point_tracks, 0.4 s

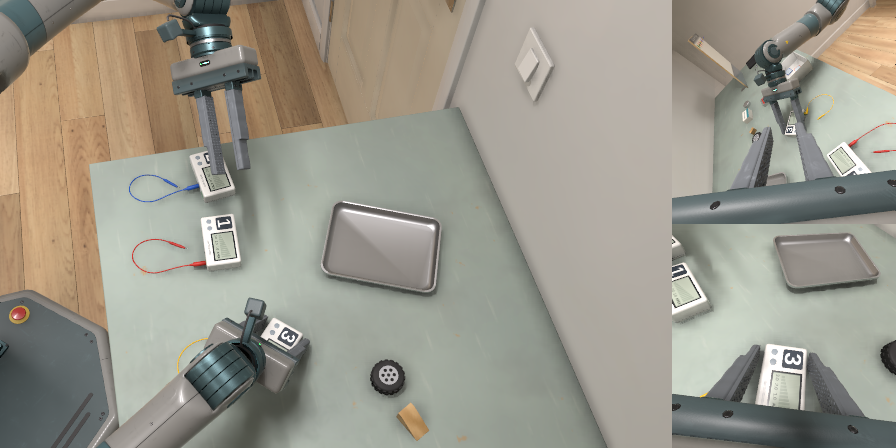R -90 183 1206, 24 -6 97, 87 46 -19, 70. L -160 -90 1101, 16 99 2, -90 14 41, 34. Camera 1154, 9 -51 -86
0: (255.5, 350.5, 1.090)
1: (257.6, 320.5, 1.214)
2: (304.1, 347.3, 1.197)
10: (216.2, 84.9, 1.099)
11: (214.2, 166.5, 1.112)
12: (244.2, 160.4, 1.090)

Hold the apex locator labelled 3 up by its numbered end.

0: (255.5, 348.6, 1.084)
1: (262.8, 321.7, 1.207)
2: (298.7, 342.4, 1.194)
10: (216.0, 87.4, 1.097)
11: (214.8, 169.2, 1.110)
12: (244.6, 162.9, 1.088)
